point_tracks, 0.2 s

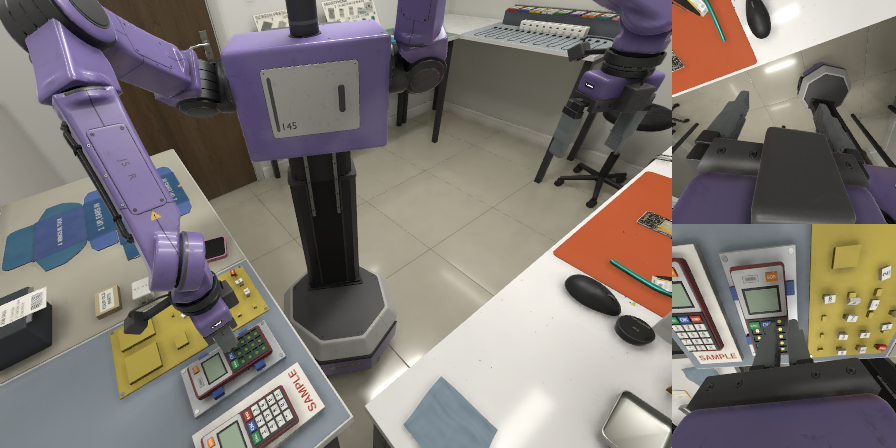R -197 203 554, 8 74 67, -65 -47 60, 16. L 447 -140 555, 7 73 68, -99 13 -3, 94. Base. Camera 559, -7 -74 -67
0: (199.6, 298.0, 0.474)
1: (228.9, 344.2, 0.543)
2: (219.9, 330.1, 0.565)
10: (623.2, 72.6, 0.474)
11: (555.0, 147.9, 0.553)
12: (617.0, 140.3, 0.557)
base: (0.000, 0.000, 0.000)

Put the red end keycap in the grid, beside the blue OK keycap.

0: (201.7, 268.7, 0.512)
1: (231.8, 312.8, 0.585)
2: (217.7, 305.5, 0.599)
10: (622.1, 71.5, 0.476)
11: (554.4, 146.8, 0.555)
12: (616.2, 139.2, 0.558)
